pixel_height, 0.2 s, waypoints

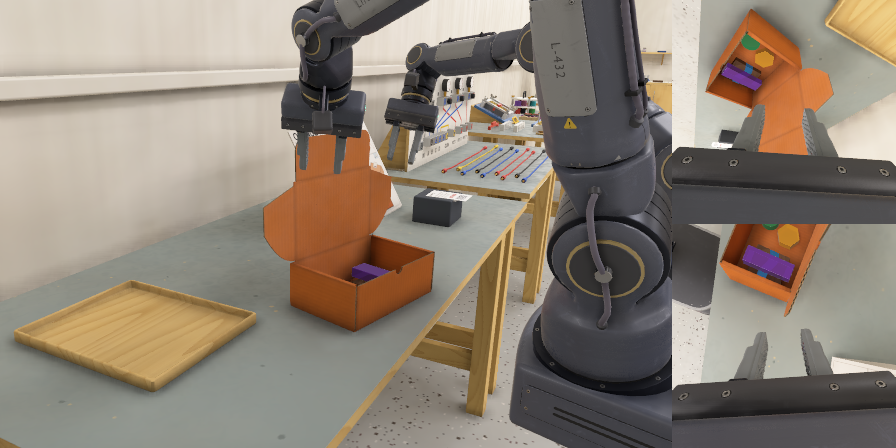R 148 221 1252, -24 88 -40, -95 -14 26, 36. L -19 162 856, -4 85 53, -99 -9 7, 40. Base. Camera 462, 1 29 96, 100 -2 0

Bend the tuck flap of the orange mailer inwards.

R388147259472519508500 L283167284508531496500 B500500500
